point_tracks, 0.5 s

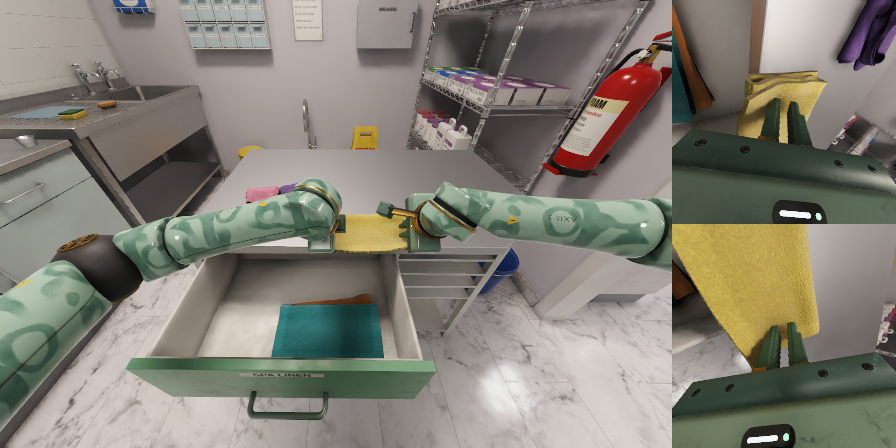R 163 15 534, -5 16 99, 0 -99 16, 11. L -18 17 530, 8 18 98, 1 -98 18, 11. Base. Head 0 40. Camera 1222, 0 -77 -64
0: (426.5, 220.8, 0.415)
1: (403.8, 235.8, 0.531)
2: (403.2, 222.9, 0.536)
10: (319.7, 220.7, 0.413)
11: (327.5, 223.9, 0.533)
12: (327.3, 236.9, 0.528)
base: (0.000, 0.000, 0.000)
head: (0.000, 0.697)

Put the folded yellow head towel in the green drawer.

0: (428.0, 225.0, 0.411)
1: (404.9, 239.9, 0.526)
2: (404.2, 226.5, 0.532)
10: (320.0, 224.1, 0.409)
11: (327.7, 226.7, 0.529)
12: (327.5, 240.1, 0.523)
